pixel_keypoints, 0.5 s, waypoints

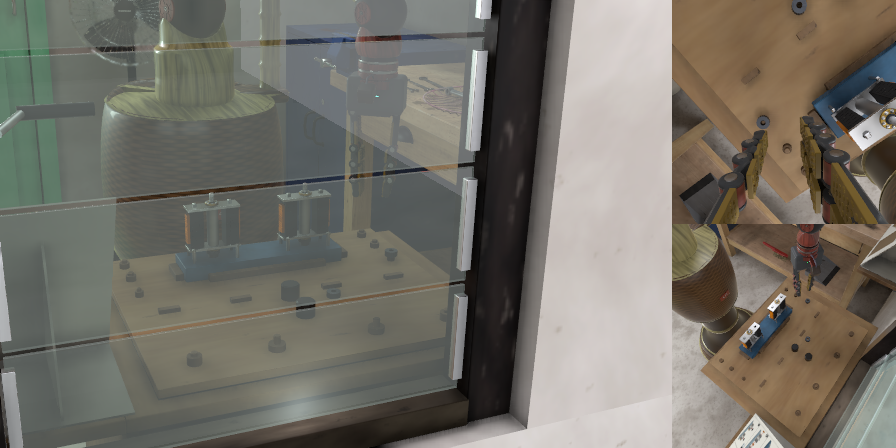R 61 -68 1482, -3 94 34, -98 -10 19, 34. Base. Camera 596, 2 -94 -34

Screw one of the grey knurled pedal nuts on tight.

R557402523570505524539502521 B500500500
